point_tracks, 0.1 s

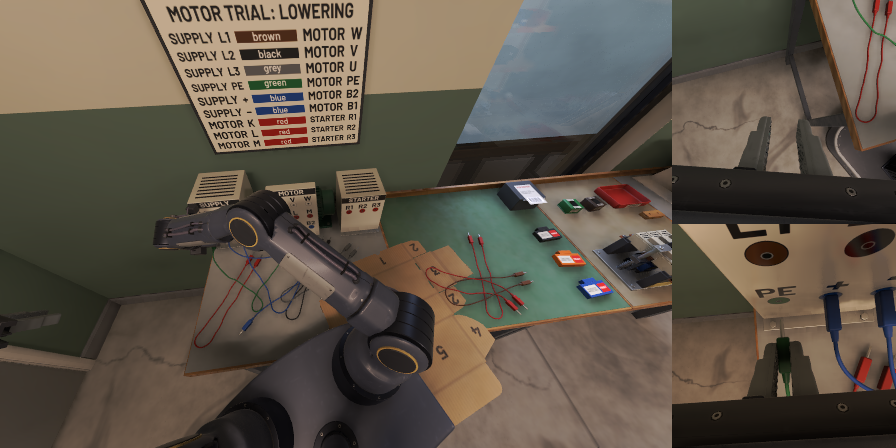R -429 68 783, -6 19 98, 99 -10 8, 11. L -615 197 473, 10 19 98, 98 17 -13, 24. Base. Head -31 52. Camera 749, 0 -62 -78
0: (193.1, 238.1, 0.666)
1: (207.6, 242.8, 0.782)
2: (216.9, 241.9, 0.784)
10: (-60.2, 333.0, 0.356)
11: (51.9, 319.0, 0.470)
12: (35.1, 314.2, 0.476)
base: (0.000, 0.000, 0.000)
head: (-0.550, 0.899)

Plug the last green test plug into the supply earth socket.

0: (193.2, 237.7, 0.667)
1: (209.3, 242.3, 0.783)
2: (215.3, 241.7, 0.785)
10: (-60.4, 333.1, 0.356)
11: (51.8, 319.1, 0.470)
12: (35.0, 314.3, 0.476)
